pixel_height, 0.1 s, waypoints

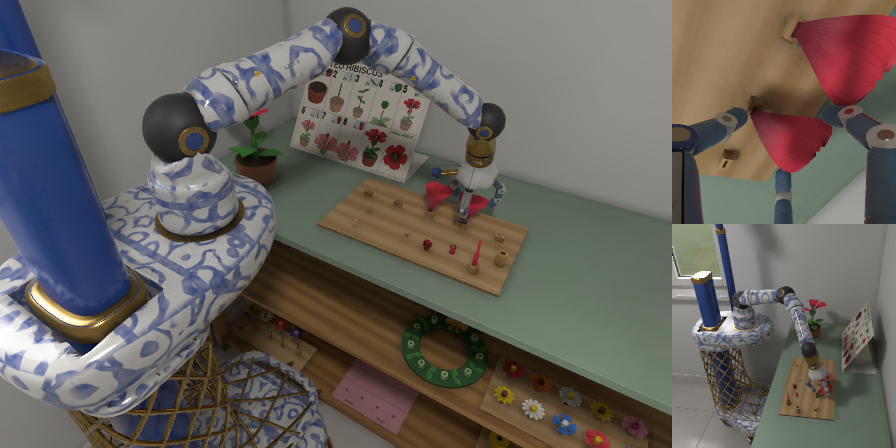R 336 601 864, 13 96 24, 51 -27 82, 82, tips 0 -48 146, 43 24 147, -43 24 147. Camera 669, 0 61 79, 100 0 0

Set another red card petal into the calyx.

R470202072499499500496t500500500i497500500m503500500
